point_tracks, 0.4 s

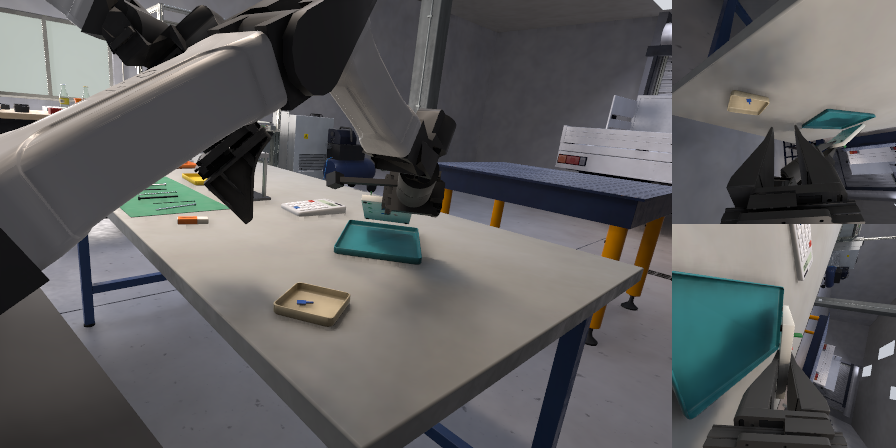R 97 -42 770, 10 22 97, 16 -97 20, 12. L -126 -16 546, 59 71 38, -25 -28 93, 28. Camera 241, 9 -96 -26
0: (386.9, 181.5, 0.653)
1: (384.4, 209.2, 0.767)
2: (386.5, 193.4, 0.773)
10: (177.4, 142.0, 0.500)
11: (241.8, 207.1, 0.568)
12: (243.2, 216.0, 0.523)

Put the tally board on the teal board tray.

0: (385.2, 186.4, 0.658)
1: (381.8, 224.1, 0.766)
2: (386.3, 189.8, 0.782)
10: (177.2, 142.1, 0.500)
11: (241.7, 207.1, 0.568)
12: (243.2, 216.0, 0.523)
